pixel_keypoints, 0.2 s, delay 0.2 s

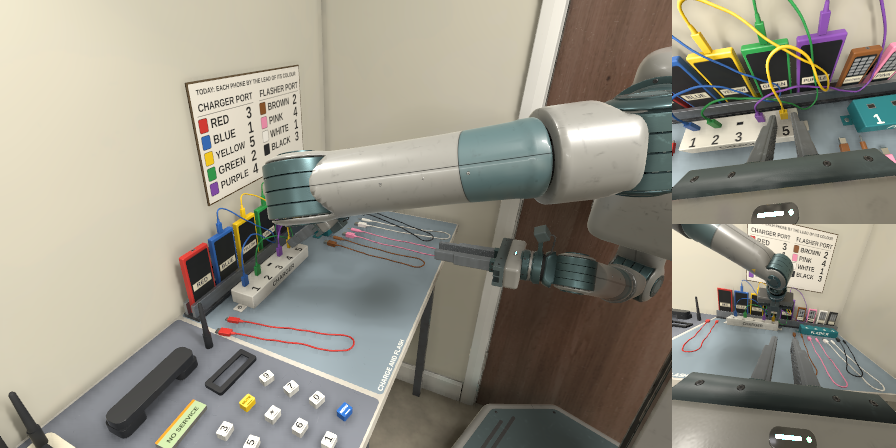R 244 62 861, -86 -13 49, 50 -41 76, 26. L -106 41 1012, -65 46 60, 44 -42 79, 27. Base. Camera 569, -1 -89 -46

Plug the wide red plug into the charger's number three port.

R660553500 L494464448472495456461506456 B500500500
